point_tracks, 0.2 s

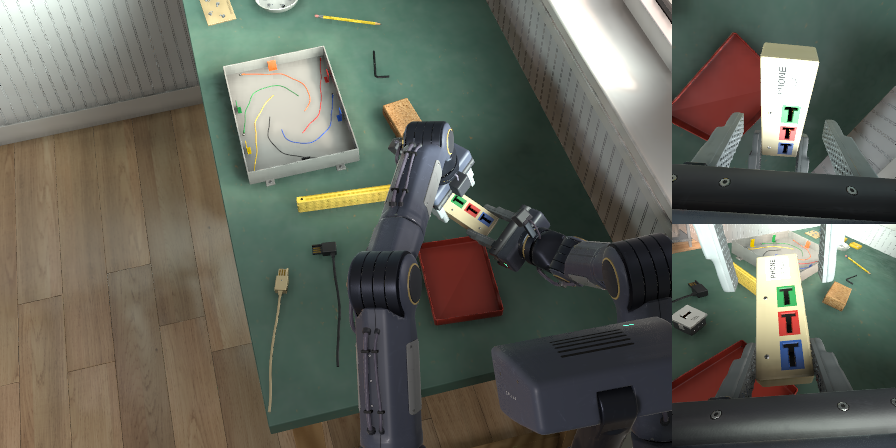R 278 -3 1724, -59 -30 75, 59 -79 15, 48. L 223 -48 1698, 32 39 86, 59 -80 15, 75. Camera 1533, -6 -60 -80
0: (528.7, 241.5, 1.634)
1: (471.1, 235.7, 1.719)
2: (491.3, 207.6, 1.729)
10: (440.5, 168.6, 1.595)
11: (468.7, 177.2, 1.705)
12: (439.9, 217.5, 1.691)

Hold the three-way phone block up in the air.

0: (528.8, 241.6, 1.634)
1: (472.6, 233.6, 1.719)
2: (490.0, 209.5, 1.728)
10: (443.8, 175.8, 1.620)
11: (471.3, 183.7, 1.731)
12: (443.0, 223.4, 1.717)
